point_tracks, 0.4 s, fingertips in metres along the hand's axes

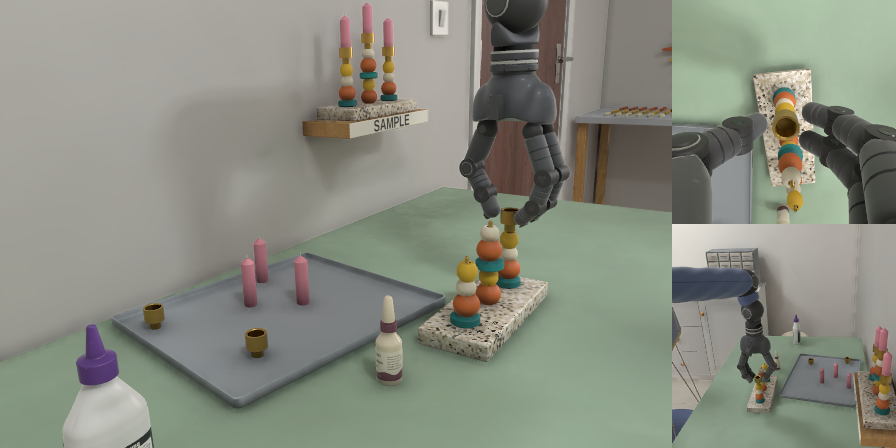R 239 -25 809, 5 96 26, 71 15 -69, 32, tips 0 -28 177, 15 26 178, -15 27 178. Base. Camera 343, -4 -96 -27
0: (511.4, 116.6, 0.777)
1: (492.0, 202.5, 0.827)
2: (526.3, 207.4, 0.791)
3 thumb: (0.000, -0.028, 0.177)
4 index: (0.015, 0.026, 0.178)
5 middle: (-0.015, 0.027, 0.178)
base: (0.000, 0.000, 0.000)

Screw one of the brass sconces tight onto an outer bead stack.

0: (511.4, 117.5, 0.775)
1: (489.4, 206.7, 0.808)
2: (527.4, 205.1, 0.807)
